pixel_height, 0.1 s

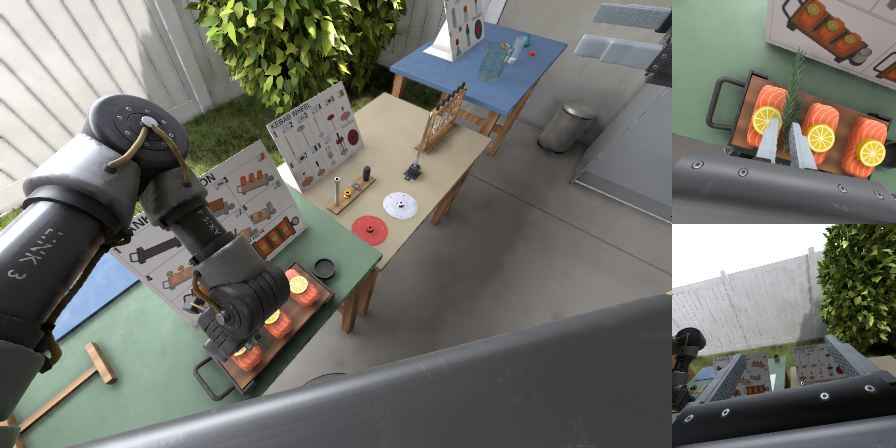R 343 144 413, -79 7 60, 60 -3 80, 110. L -206 620 151, -24 96 17, 58 0 81, 17. Base. Camera 727, 0 82 58, 100 0 0

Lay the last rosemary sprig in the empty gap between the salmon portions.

R598028583 L268320114500504500498 B500500500
